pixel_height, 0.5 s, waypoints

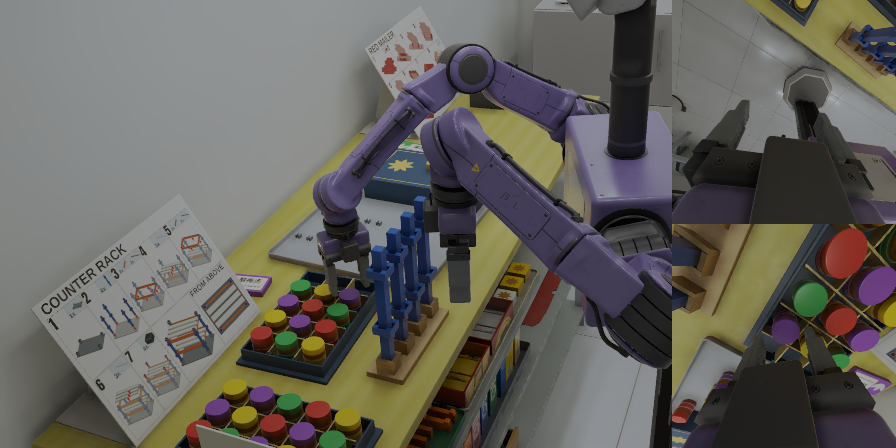R -75 955 1437, 0 100 0, -94 1 -33, 57. L 106 688 1037, 0 100 0, 12 0 99, 94. Base. Camera 1035, -5 49 87, 99 11 0

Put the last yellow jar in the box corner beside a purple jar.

R383230119499540500506 L459272347 B500500500
